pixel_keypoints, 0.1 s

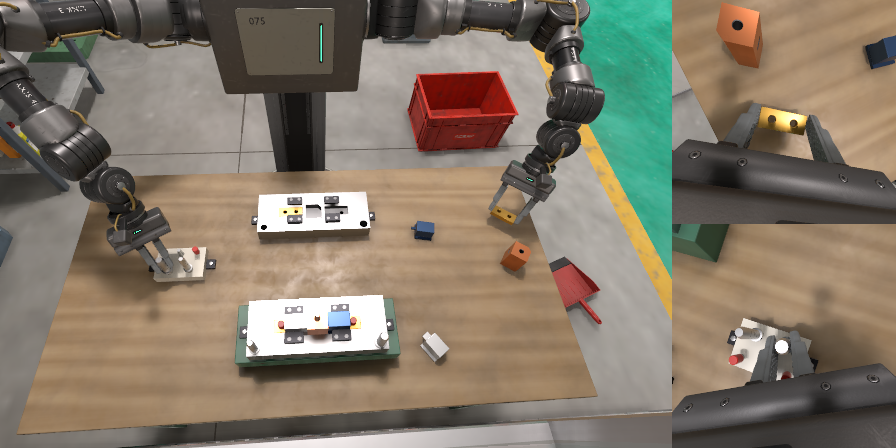R -390 91 823, 24 80 56, -83 46 -30, 17. L 434 -30 936, -30 78 55, -83 -50 25, 59. Camera 836, 3 -49 -87

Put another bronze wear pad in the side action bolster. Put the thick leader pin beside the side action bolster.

R298495500331555497323562503 L675413482637467480663484485
